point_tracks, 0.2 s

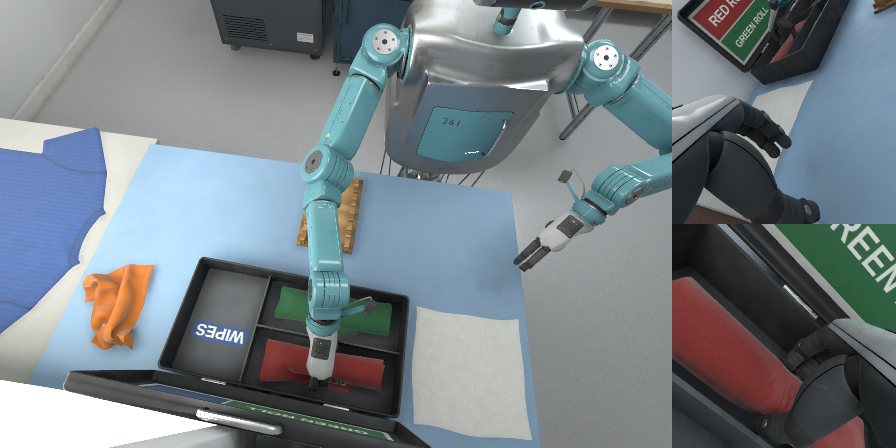R -27 308 751, -4 49 87, -19 85 -48, 37, tips 15 19 124, 22 71 126, 4 71 126. L 457 71 812, -14 54 83, 74 -50 45, 60, tips 15 -9 124, 22 -84 126, 4 -84 125. Base. Camera 1683, 3 -46 -89
0: (323.2, 355.5, 0.646)
1: (325.4, 350.1, 0.765)
2: (319.9, 377.6, 0.737)
3: (0.015, 0.019, 0.124)
4: (0.022, 0.071, 0.126)
5: (0.004, 0.071, 0.126)
10: (562.6, 225.8, 0.712)
11: (535.7, 243.9, 0.830)
12: (519.2, 262.0, 0.794)
13: (0.015, -0.009, 0.124)
14: (0.022, -0.084, 0.126)
15: (0.004, -0.084, 0.125)
base: (0.000, 0.000, 0.000)

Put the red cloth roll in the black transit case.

0: (323.2, 355.3, 0.643)
1: (325.5, 349.6, 0.762)
2: (319.8, 377.8, 0.733)
3: (0.015, 0.020, 0.124)
4: (0.021, 0.075, 0.126)
5: (0.004, 0.074, 0.125)
10: (562.8, 225.4, 0.712)
11: (535.8, 243.6, 0.830)
12: (519.4, 261.6, 0.794)
15: (0.004, -0.085, 0.125)
